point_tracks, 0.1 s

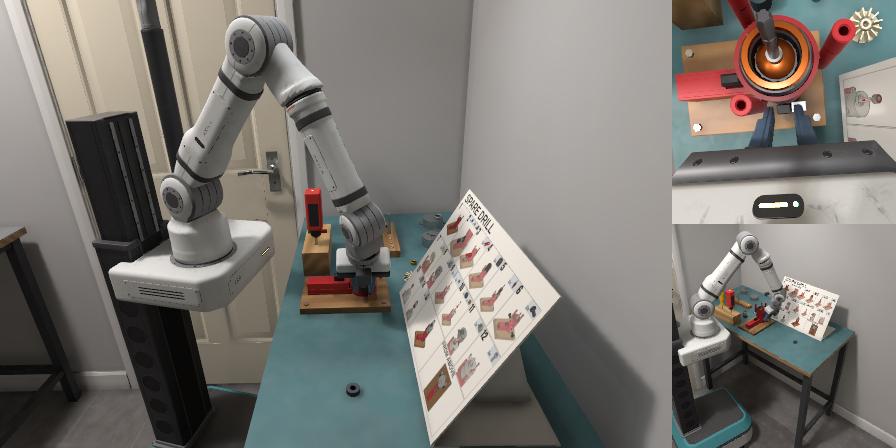R 63 144 938, 6 65 76, 100 -3 -6, 24. Camera 564, -5 -92 -39
0: (362.0, 255.1, 0.847)
1: (353.1, 286.1, 0.939)
2: (372.2, 285.8, 0.937)

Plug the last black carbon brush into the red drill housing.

0: (362.1, 255.0, 0.847)
1: (352.7, 286.1, 0.939)
2: (372.7, 285.7, 0.937)
